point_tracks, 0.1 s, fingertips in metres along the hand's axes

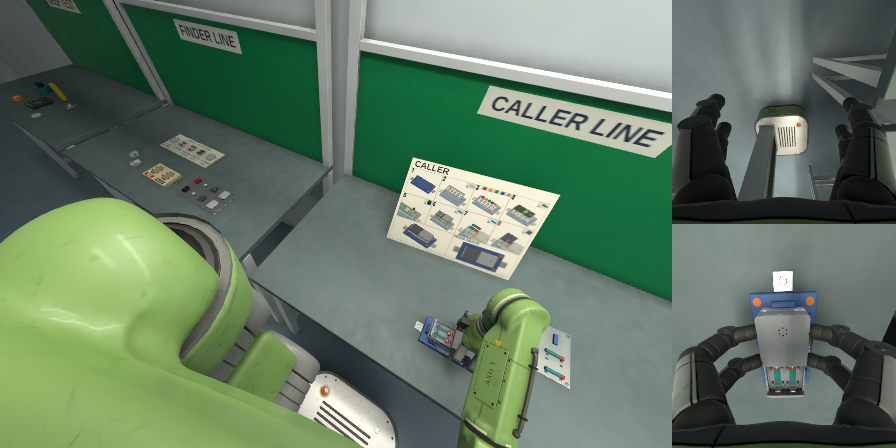R 339 325 647, 1 62 79, -53 67 -52, 47, tips 18 -32 134, 18 31 132, -18 31 133, -18 -32 132. L -493 202 671, 0 63 78, 61 -62 50, 126, tips 18 74 147, 18 -74 147, -18 -74 147, -18 74 147. Base. Camera 747, 0 -62 -78
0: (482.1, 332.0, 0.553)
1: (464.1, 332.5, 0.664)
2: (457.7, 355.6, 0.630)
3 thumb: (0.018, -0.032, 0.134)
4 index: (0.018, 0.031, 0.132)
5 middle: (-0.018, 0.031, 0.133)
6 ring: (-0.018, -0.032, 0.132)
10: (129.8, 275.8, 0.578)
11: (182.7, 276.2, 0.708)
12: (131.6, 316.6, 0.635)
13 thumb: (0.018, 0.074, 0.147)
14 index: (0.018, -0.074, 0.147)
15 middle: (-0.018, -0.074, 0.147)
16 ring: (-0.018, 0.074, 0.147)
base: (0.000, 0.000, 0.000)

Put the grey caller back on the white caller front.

0: (481.3, 332.4, 0.555)
1: (462.8, 335.3, 0.663)
2: (457.8, 353.2, 0.636)
3 thumb: (0.018, -0.023, 0.132)
4 index: (0.018, 0.020, 0.129)
5 middle: (-0.018, 0.018, 0.129)
6 ring: (-0.018, -0.019, 0.128)
10: (129.9, 275.8, 0.578)
11: (182.7, 276.1, 0.708)
12: (131.7, 316.5, 0.635)
